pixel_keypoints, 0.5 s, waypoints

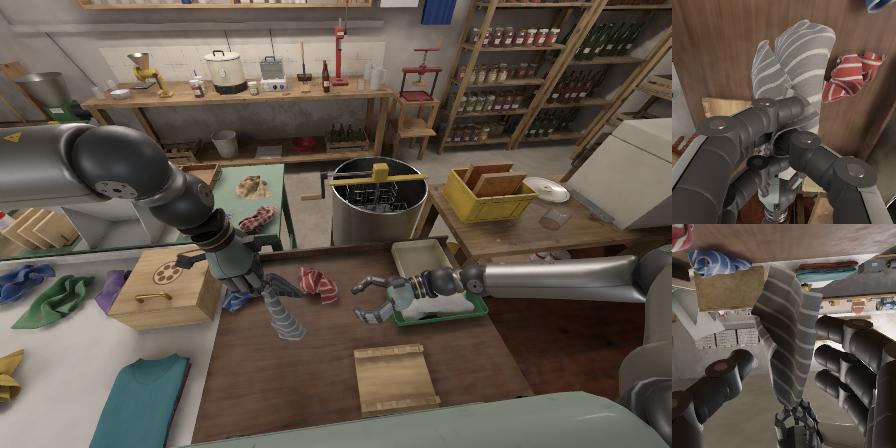R 64 215 623, -95 28 14, 11 72 -68, 44, tips 0 -32 145, 23 31 146, 0 30 147, -23 31 146. L -165 121 479, 20 66 73, -11 -72 68, 0, tips 0 3 145, 23 4 144, 0 -13 149, -23 1 144. Base. Camera 781, 0 -69 -73

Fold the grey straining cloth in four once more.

R564598498520596503524633494t500500500i500500500m500500500r500500500 L392534500t500489494i500500500m500514495r500500500 B500500500
